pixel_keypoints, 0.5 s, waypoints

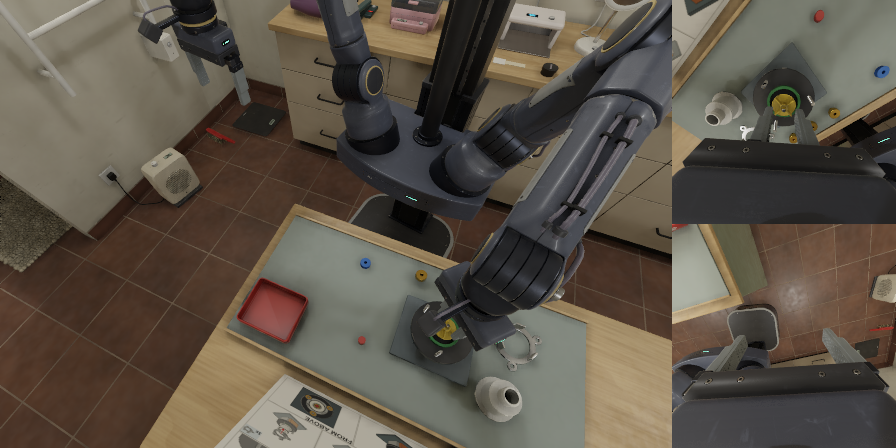R -234 -283 636, 2 53 85, -82 -47 32, 110. L 197 167 520, 2 53 84, -36 -78 50, 31. Base. Camera 662, -2 -53 -84

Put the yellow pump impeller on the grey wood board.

R365203500410312500366281500 L632620553601631542616671544 B500500500
